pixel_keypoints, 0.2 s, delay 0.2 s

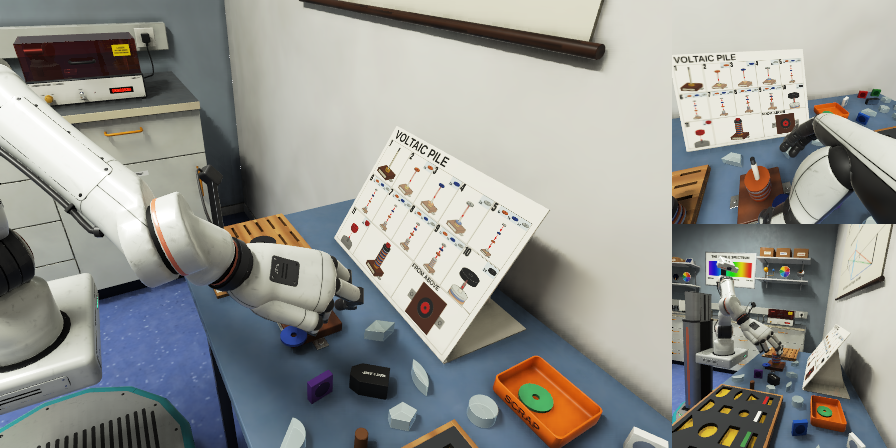R -54 112 703, -3 42 91, 100 6 0, 100, tips 21 7 177, 34 128 179, 9 129 178, -14 57 94, -30 55 85. Camera 576, 2 -86 -52

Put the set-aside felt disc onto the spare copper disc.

R451538539435599516486616492t500514500i500483500m500480500r500501500l500500500
